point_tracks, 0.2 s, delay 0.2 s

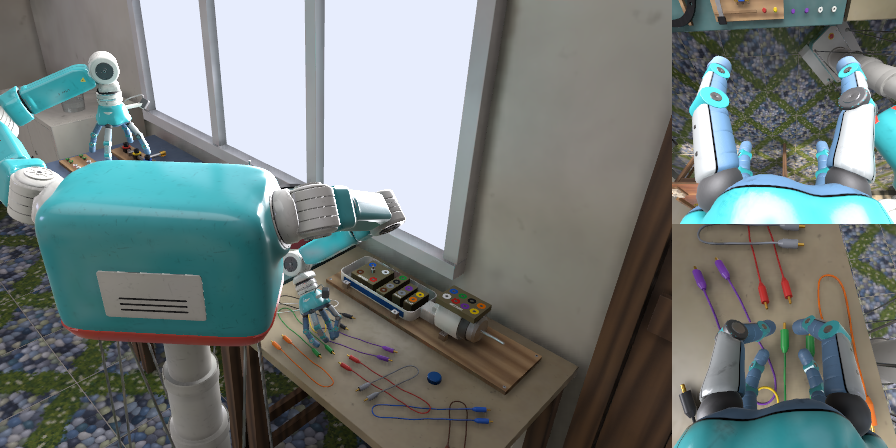R -21 298 1484, 40 91 -14, -88 42 23, 43, tips 0 -21 123, 22 0 123, 0 35 126, -36 0 126. L -566 -195 1467, -2 86 51, 100 4 -4, 126, tips 0 73 123, 73 0 123, 0 -73 123, -73 0 123. Base. Camera 1046, 2 -86 -50
0: (309.2, 293.9, 1.501)
1: (337.4, 331.4, 1.477)
2: (316.6, 340.2, 1.492)
3: (0.000, -0.021, 0.123)
4: (0.022, 0.000, 0.123)
5: (0.000, 0.035, 0.126)
6: (-0.036, 0.000, 0.126)
10: (110.0, 104.0, 1.407)
11: (146.1, 149.5, 1.465)
12: (91.2, 147.5, 1.470)
13: (0.000, 0.073, 0.123)
14: (0.073, 0.000, 0.123)
15: (0.000, -0.073, 0.123)
16: (-0.073, 0.000, 0.123)
base: (0.000, 0.000, 0.000)

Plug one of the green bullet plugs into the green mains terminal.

0: (308.4, 293.0, 1.503)
1: (334.5, 331.3, 1.481)
2: (318.0, 338.4, 1.492)
3: (0.000, -0.022, 0.123)
5: (0.000, 0.022, 0.123)
6: (-0.023, 0.000, 0.123)
10: (110.0, 104.1, 1.407)
11: (146.1, 149.5, 1.465)
12: (91.1, 147.6, 1.470)
